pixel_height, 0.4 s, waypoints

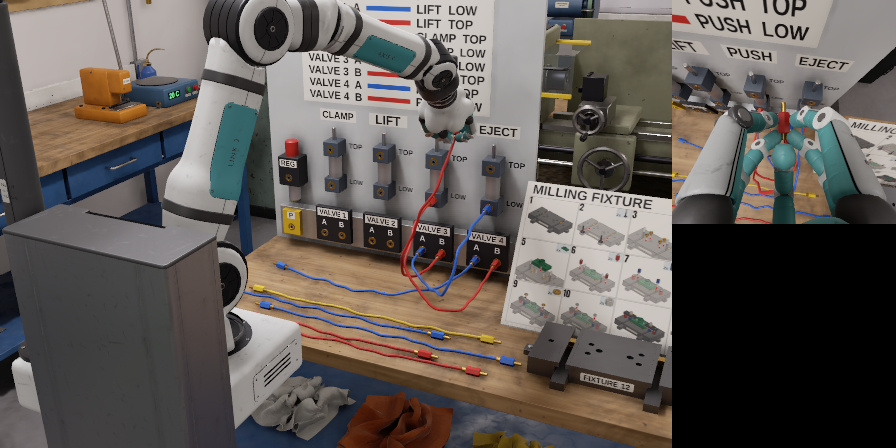R 225 433 1522, 26 70 66, 37 56 -74, 22, tips 0 -25 147, 23 -7 147, 7 8 145, 12 -17 93, -9 -4 144. Base. Camera 799, -1 38 93, 100 3 0

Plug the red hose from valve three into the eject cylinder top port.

R480161309492515506485t500500500i499500500m490492493r500500501l509506493 B500500500
